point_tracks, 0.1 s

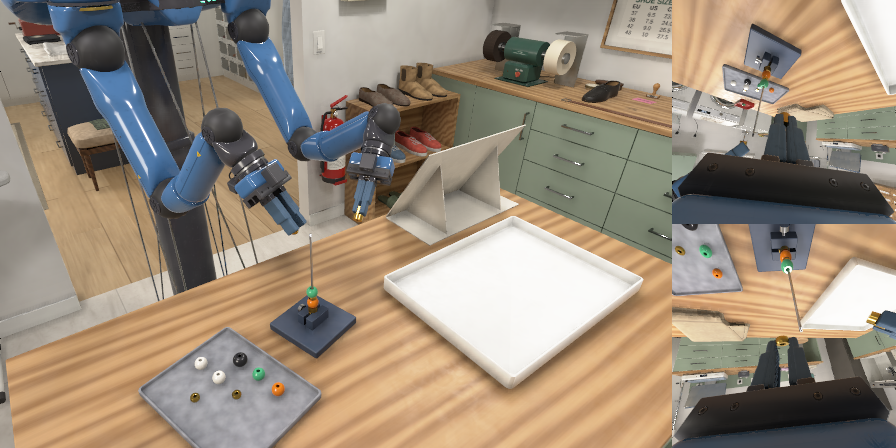R -80 0 861, 59 80 10, 49 -46 75, 16. L 53 -33 991, -26 93 -24, 94 18 -30, 5. Base. Camera 730, 0 -85 -52
0: (255.0, 172.3, 0.849)
1: (287.9, 227.6, 0.848)
2: (298.5, 219.0, 0.875)
10: (372.4, 158.9, 1.020)
11: (364.7, 209.0, 0.987)
12: (353.9, 207.1, 0.994)
base: (0.000, 0.000, 0.000)

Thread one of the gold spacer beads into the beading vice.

0: (269.3, 167.5, 0.856)
1: (303.0, 221.5, 0.857)
2: (311.2, 214.7, 0.879)
10: (372.5, 158.8, 1.020)
11: (363.7, 208.7, 0.988)
12: (355.0, 207.1, 0.994)
